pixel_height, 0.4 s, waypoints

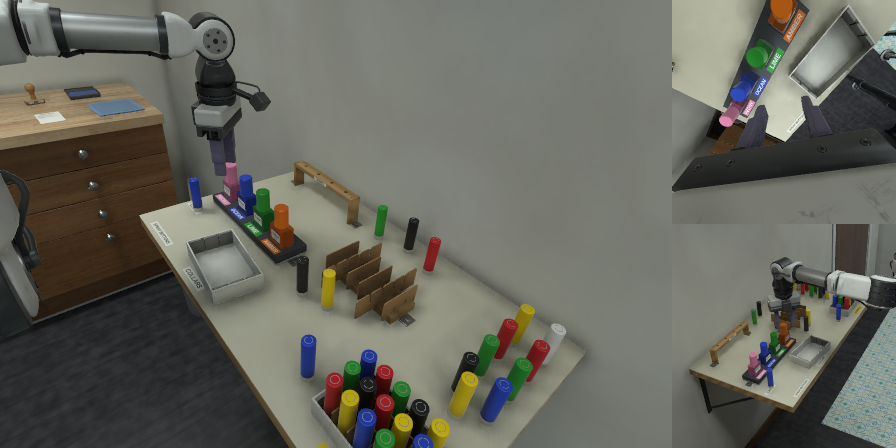R -194 334 682, 1 100 2, -9 2 -100, 47. Base. Camera 521, 4 56 83, 100 -7 0

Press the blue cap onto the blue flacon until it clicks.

done
